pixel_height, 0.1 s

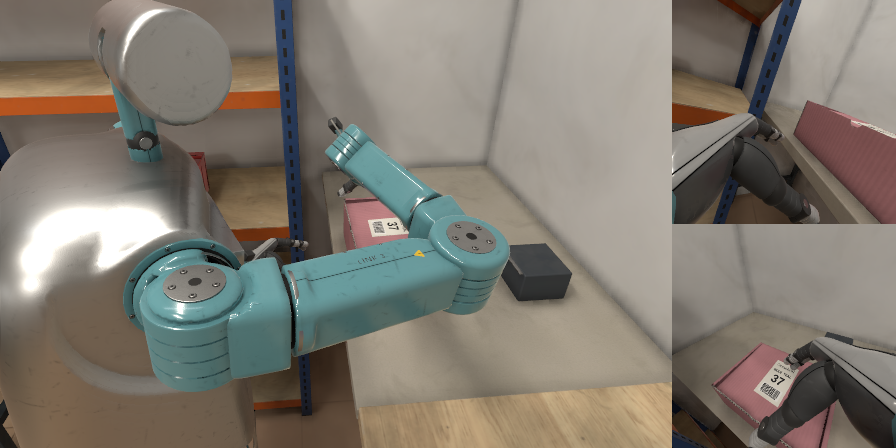R 69 424 821, -27 77 58, 95 12 29, 96, tips 15 -12 123, 21 104 125, 4 106 125. L -85 636 862, 91 41 8, 2 14 -99, 96, tips 16 12 123, 21 -104 125, 4 -107 125. Base. Camera 664, 0 52 85, 100 0 0

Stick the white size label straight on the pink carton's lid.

done
